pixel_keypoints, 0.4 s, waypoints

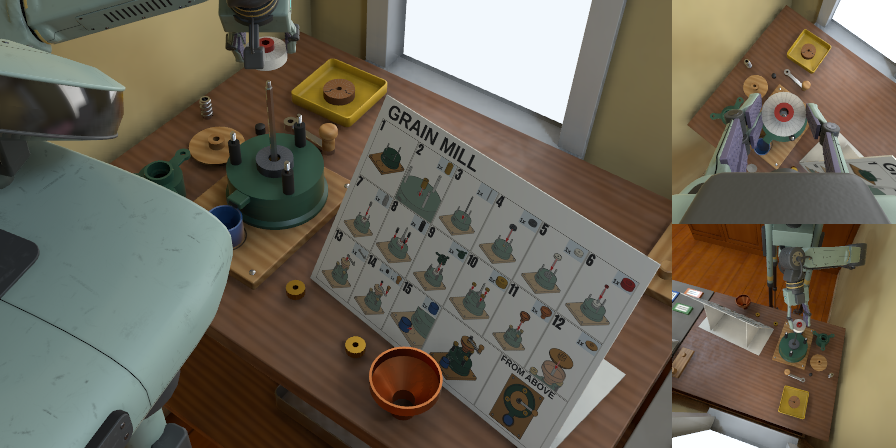R -97 -247 1188, 1 18 98, 100 0 -1, 56. Base. Camera 1004, -1 -68 -73

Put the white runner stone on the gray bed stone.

R420184504405238504453238504 B500500500
